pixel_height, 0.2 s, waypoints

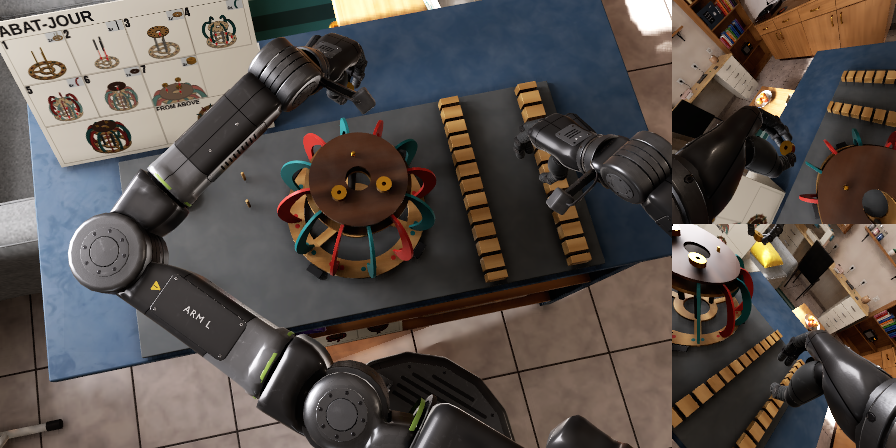R 309 955 363, 0 100 0, -52 0 85, 36, tips 15 22 124, 23 72 125, 6 72 125, -10 40 66, -21 39 60. L 9 917 475, 10 99 -4, -44 1 -90, 17, tips 16 -31 124, 24 -63 125, 6 -63 126, -11 -43 56, -22 -42 51. Base. Camera 1165, -1 96 27, 100 1 0

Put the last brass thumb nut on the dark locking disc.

R534162211500500500501t500500501i500500501m500501500r500500500l500500500 L347095252500462500485t500490497i499505499m500506498r500500500l501501501
